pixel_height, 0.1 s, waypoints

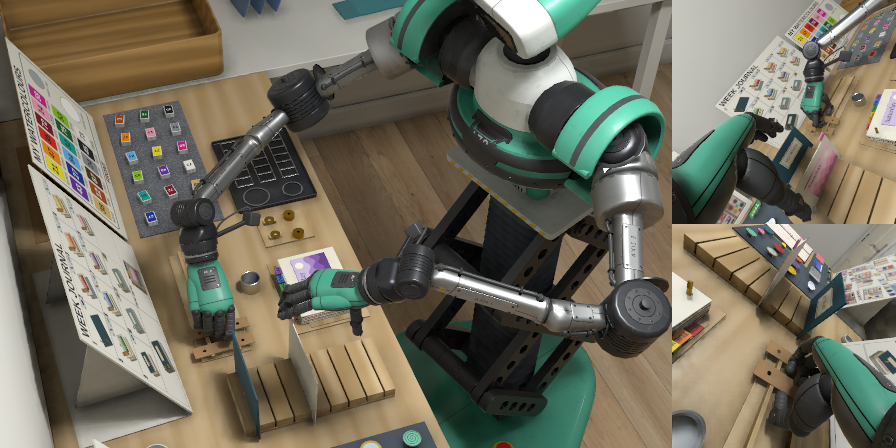R -191 1545 1306, 1 100 -4, 32 -4 -95, 14, tips 17 27 106, 17 67 107, 6 43 75, -10 41 66, -21 39 60. L -10 1347 1167, -21 98 8, 93 22 -29, 96, tips 15 12 123, 21 -106 124, 4 -106 125, -13 -107 122, -28 -104 102. Base. Camera 1553, 1 70 71, 100 -1 0

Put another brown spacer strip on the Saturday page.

R222328008500500500496t500504500i500496500m500500500r500500500l500500500 L322315206 B500500500
